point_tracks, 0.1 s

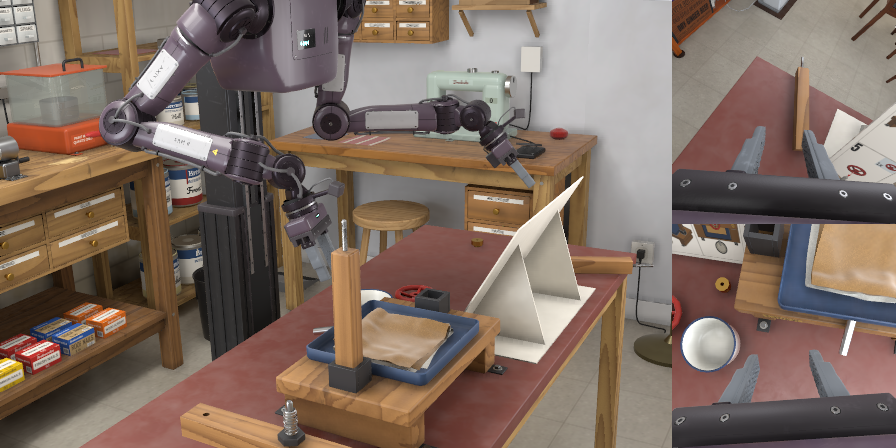R -14 88 1662, 40 90 17, -29 30 -91, 56. L 476 -107 2098, 64 77 4, -15 17 -97, 41. Base. Camera 1476, -4 -95 -30
0: (302.9, 212.3, 1.642)
1: (333.4, 261.2, 1.697)
2: (321.9, 274.5, 1.628)
10: (496.9, 142.2, 2.093)
11: (528.5, 181.3, 2.068)
12: (526.7, 178.3, 2.128)
base: (0.000, 0.000, 0.000)

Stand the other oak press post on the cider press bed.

10: (506.0, 146.0, 2.113)
11: (529.6, 190.1, 2.100)
12: (524.9, 186.3, 2.163)
